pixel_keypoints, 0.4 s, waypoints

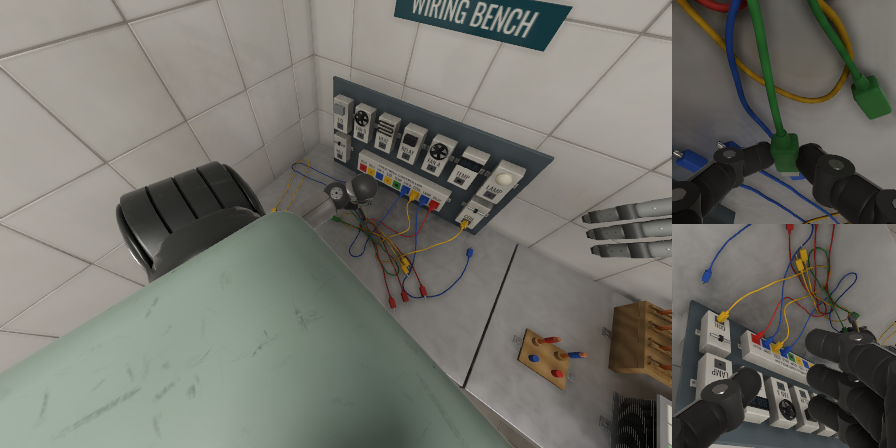R 392 11 317, -25 17 95, -96 7 -26, 27, tips 0 -23 145, 23 21 146, 0 21 146, -23 21 146. L 42 -72 843, -15 12 98, -92 35 -18, 10, tips 0 16 144, 23 -87 141, 0 -12 145, -23 -85 142. Base. Camera 1572, 0 -54 -84

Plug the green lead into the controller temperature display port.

R906483499783509497764513501t500500500i500500501m500500501r500500501 L513462488510468496515467488t500485493i500499500m500523489r500502501 B500501500
